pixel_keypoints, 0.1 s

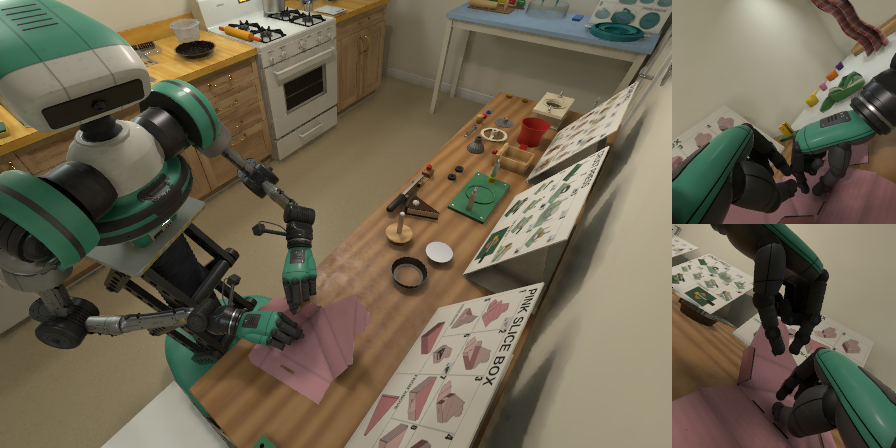R -95 268 795, 70 55 46, 69 -35 -63, 0, tips 15 39 123, 16 57 126, 6 43 75, -10 40 66, -21 39 60. L -97 194 776, 4 97 25, -2 -25 97, 0, tips 15 -37 124, 16 -57 125, 6 -44 74, -10 -40 66, -22 -39 59. Base. Camera 1658, -2 -69 -72

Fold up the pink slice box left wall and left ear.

R418629483455663492464659480t504481504i500500500m500501500r500501500l500500500 L458555471462625477463631477t500500500i499500500m500500500r499500500l500500500 B500500500
